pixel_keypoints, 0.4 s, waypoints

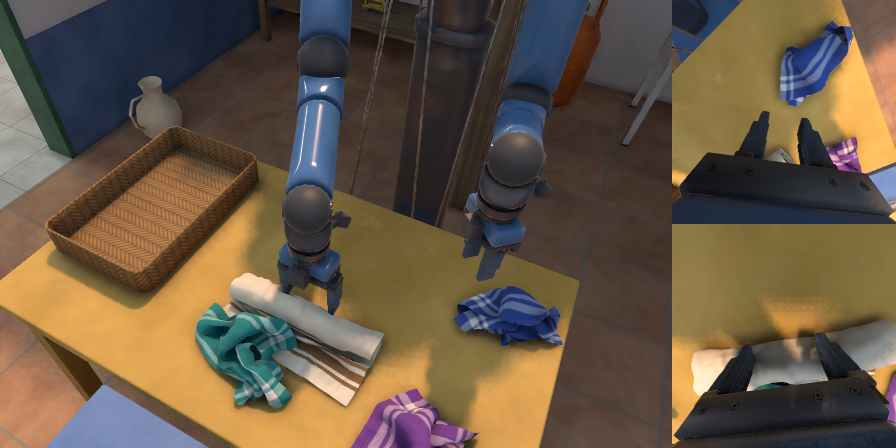R -46 131 929, -1 69 72, 88 35 -32, 85. L 242 64 854, -2 69 72, 28 70 -66, 41. Base. Camera 810, 2 -69 -72

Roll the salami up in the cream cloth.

R471546499449591500498626500 L658481499 B500500500
